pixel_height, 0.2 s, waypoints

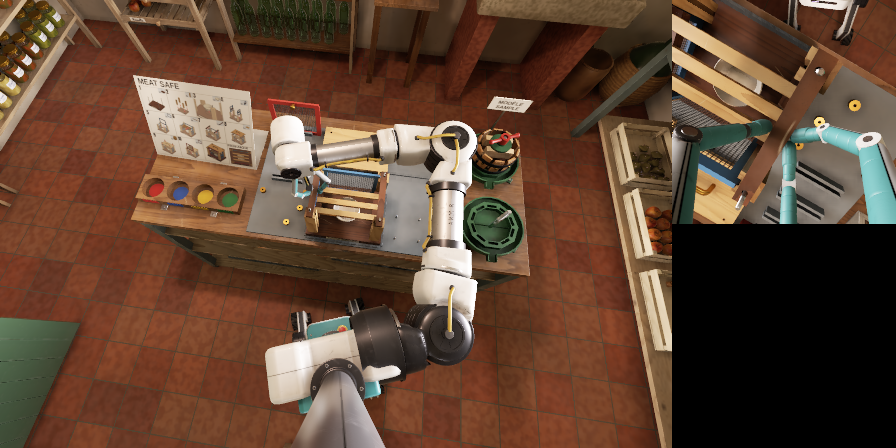R -78 887 455, 13 99 2, -98 12 16, 18, tips 0 -21 199, 7 11 195, -6 11 196. Base. Camera 1071, 0 93 36, 100 0 0

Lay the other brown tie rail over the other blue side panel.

R312190184500500500516t500493500i512503502m488503502 B500500500
